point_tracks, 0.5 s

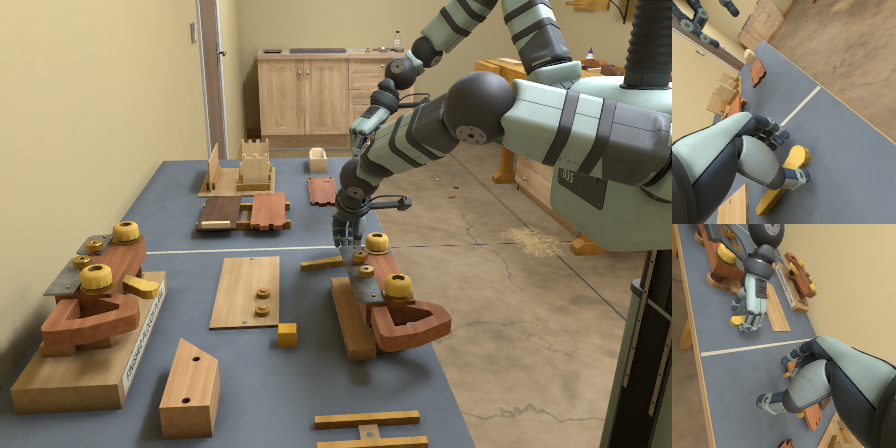R 69 -137 1249, 0 93 37, -81 21 -55, 34, tips 13 7 105, 12 71 106, 5 37 62, -8 33 55. L 31 49 1136, -1 93 37, 21 36 -91, 48, tips 12 -9 104, 17 -69 105, 4 -69 105, -10 -70 102. Base. Camera 1357, 0 -93 -37
0: (368.2, 103.9, 1.205)
1: (376.3, 157.8, 1.264)
2: (356.9, 161.7, 1.234)
3: (0.013, 0.007, 0.105)
4: (0.012, 0.071, 0.106)
5: (0.005, 0.037, 0.062)
6: (-0.008, 0.033, 0.055)
10: (352.1, 189.9, 1.092)
11: (355.1, 254.9, 1.105)
12: (347.0, 241.1, 1.167)
13: (0.012, -0.009, 0.104)
14: (0.017, -0.069, 0.105)
15: (0.004, -0.069, 0.105)
16: (-0.010, -0.070, 0.102)
base: (0.000, 0.000, 0.000)

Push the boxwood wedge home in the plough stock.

3: (0.013, 0.008, 0.105)
6: (-0.008, 0.034, 0.055)
10: (352.1, 198.8, 1.100)
11: (353.5, 260.5, 1.125)
12: (348.2, 251.8, 1.163)
13: (0.012, -0.023, 0.105)
14: (0.017, -0.056, 0.105)
15: (0.004, -0.056, 0.105)
16: (-0.010, -0.056, 0.102)
